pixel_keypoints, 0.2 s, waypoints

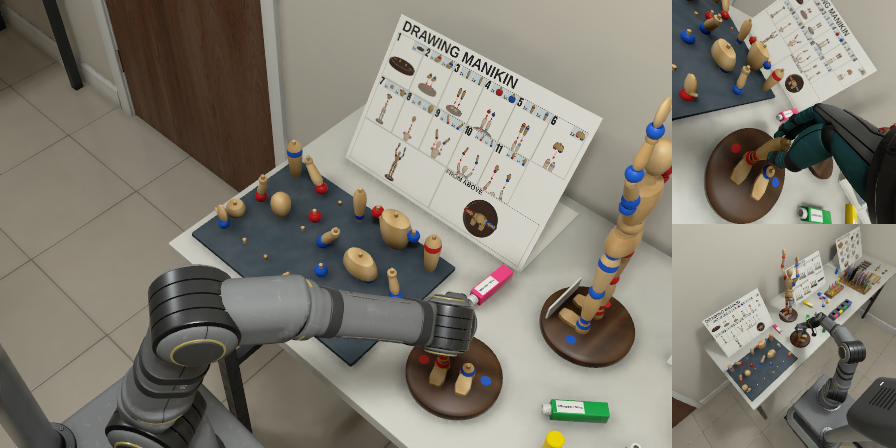R 165 166 1146, 2 65 76, 38 -71 59, 17, tips 13 25 105, 20 54 105, 5 55 105. Base. Camera 1885, -1 -65 -76

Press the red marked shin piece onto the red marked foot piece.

R616595501607675505612657498t501509498i499495499m500496499 B500500500
